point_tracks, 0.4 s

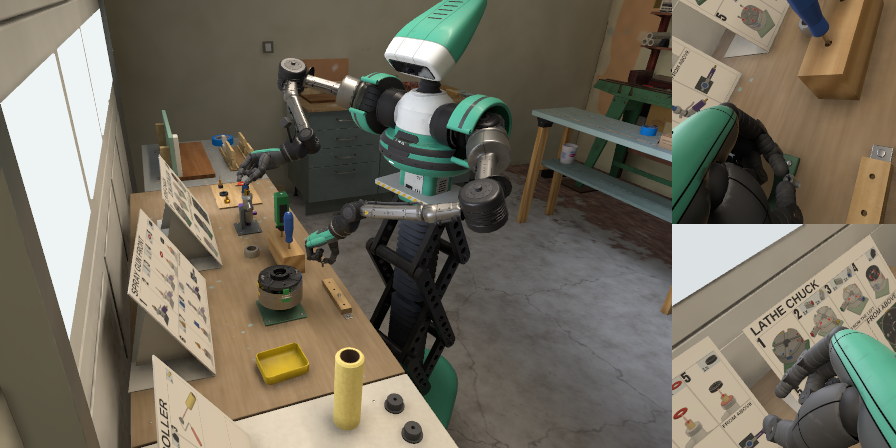R -267 -130 1376, -52 79 -32, -78 -30 54, 7, tips 15 31 125, 16 63 125, 6 43 74, -10 40 66, -22 39 59. L -43 115 1365, -2 90 44, 92 20 -35, 0, tips 17 -34 106, 19 -55 108, 6 -43 70, -10 -40 62, -21 -40 56. Base. Camera 832, 3 -89 -45
0: (266.9, 147.9, 1.415)
1: (246.5, 179.5, 1.369)
2: (240.1, 177.1, 1.384)
3: (0.015, 0.031, 0.125)
4: (0.016, 0.063, 0.125)
5: (0.006, 0.043, 0.074)
6: (-0.010, 0.040, 0.066)
7: (-0.022, 0.039, 0.059)
10: (320.5, 225.6, 1.311)
11: (323.3, 263.6, 1.361)
12: (317.0, 262.0, 1.368)
13: (0.017, -0.034, 0.106)
14: (0.019, -0.055, 0.108)
15: (0.006, -0.043, 0.070)
16: (-0.010, -0.040, 0.062)
17: (-0.021, -0.040, 0.056)
base: (0.000, 0.000, 0.000)

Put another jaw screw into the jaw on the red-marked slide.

0: (266.8, 147.8, 1.415)
1: (246.4, 179.4, 1.369)
2: (240.1, 177.1, 1.383)
4: (0.015, 0.063, 0.125)
6: (-0.010, 0.041, 0.066)
7: (-0.021, 0.039, 0.059)
10: (287.1, 215.7, 1.276)
11: (291.3, 255.1, 1.326)
12: (285.0, 253.5, 1.333)
13: (0.018, -0.037, 0.105)
14: (0.019, -0.052, 0.107)
16: (-0.010, -0.041, 0.062)
17: (-0.021, -0.040, 0.055)
